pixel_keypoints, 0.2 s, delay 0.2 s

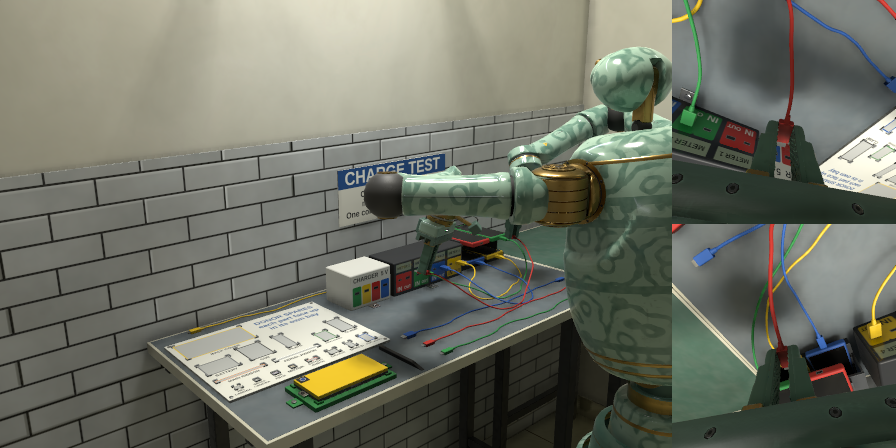R 474 25 1738, -2 87 50, -92 18 -35, 11. L 213 104 1544, -24 93 29, -53 12 -84, 15. Base. Camera 604, -3 -97 -26

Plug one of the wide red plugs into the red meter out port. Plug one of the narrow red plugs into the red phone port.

R665459525656517521652519521 L593500527579565542584564531
